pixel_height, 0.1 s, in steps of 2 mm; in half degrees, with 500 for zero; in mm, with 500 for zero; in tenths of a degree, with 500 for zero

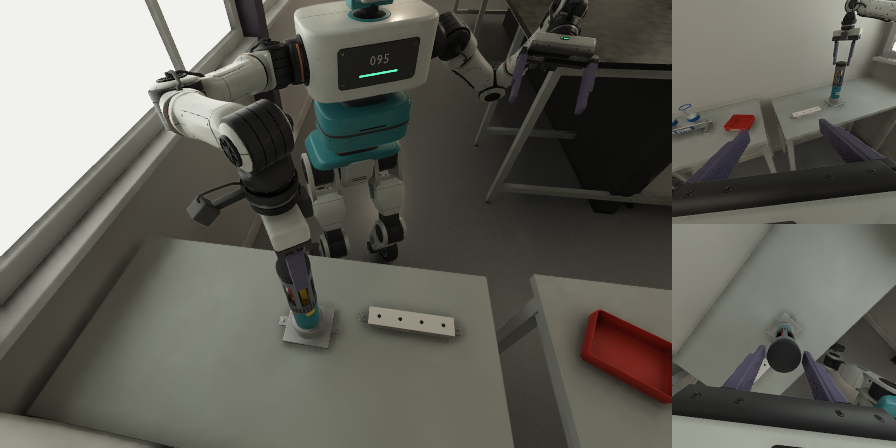R -90 444 271, 0 100 0, -42 0 91, 69. L 468 374 651, -35 42 -84, -93 -2 37, 128. Base. Camera 1487, -3 78 63, 100 4 0

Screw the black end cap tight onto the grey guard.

R292264522500446500500 L545100556 B500500500
